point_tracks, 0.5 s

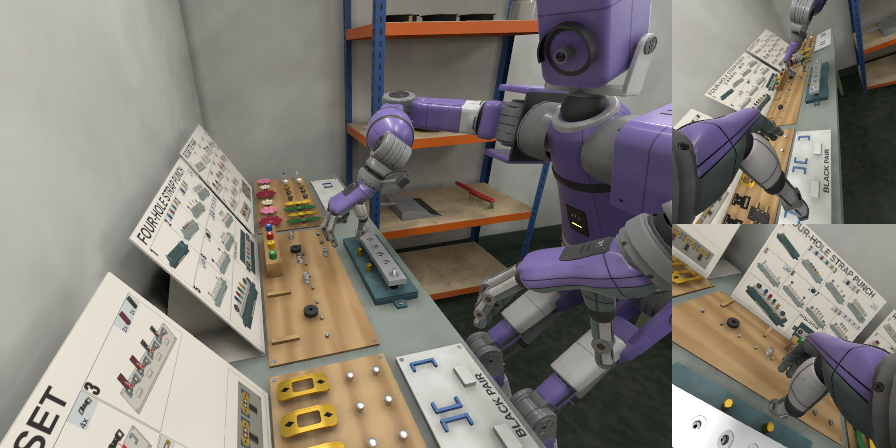R 24 34 811, 1 88 47, -97 12 -19, 42, tips 15 19 125, 24 76 126, 6 75 125, -10 40 66. L 235 122 391, 2 89 45, 75 28 -60, 96, tips 15 12 123, 21 -106 124, 4 -106 125, -13 -107 122. Base. Camera 478, -3 -89 -45
0: (345.2, 190.3, 0.754)
1: (357.7, 235.7, 0.817)
2: (332.4, 239.0, 0.805)
3: (0.015, 0.019, 0.125)
4: (0.024, 0.076, 0.126)
5: (0.006, 0.075, 0.125)
6: (-0.010, 0.040, 0.066)
10: (571.7, 238.8, 0.337)
11: (603.4, 356.8, 0.356)
12: (489.6, 308.4, 0.426)
13: (0.015, 0.012, 0.123)
14: (0.021, -0.106, 0.124)
15: (0.004, -0.106, 0.125)
16: (-0.013, -0.107, 0.122)
base: (0.000, 0.000, 0.000)

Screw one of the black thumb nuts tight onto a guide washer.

0: (328.8, 207.5, 0.692)
1: (342.3, 255.9, 0.752)
2: (317.7, 259.3, 0.742)
3: (0.015, 0.021, 0.124)
4: (0.024, 0.072, 0.125)
5: (0.006, 0.073, 0.125)
10: (571.8, 238.9, 0.337)
11: (603.4, 356.9, 0.356)
12: (489.6, 308.5, 0.426)
